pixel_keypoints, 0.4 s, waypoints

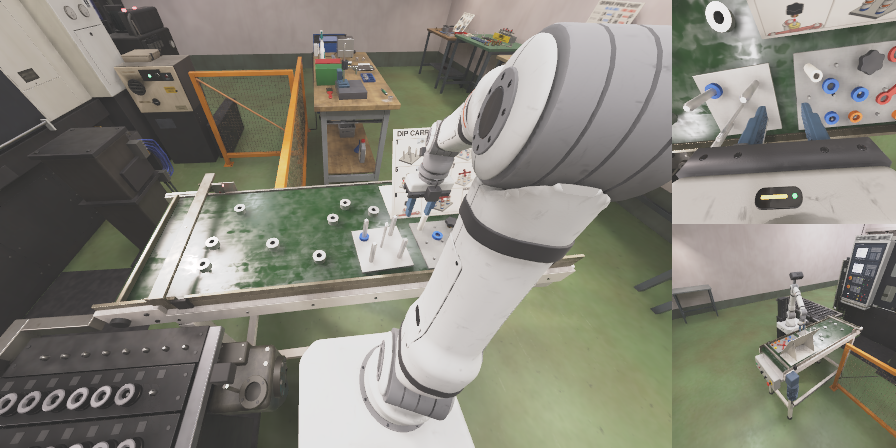R 241 -37 660, -1 67 74, 100 -6 6, 46. Base. Head -6 48. Camera 597, 0 -67 -74

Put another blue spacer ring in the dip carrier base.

R618462598594504587613503583 B500500500
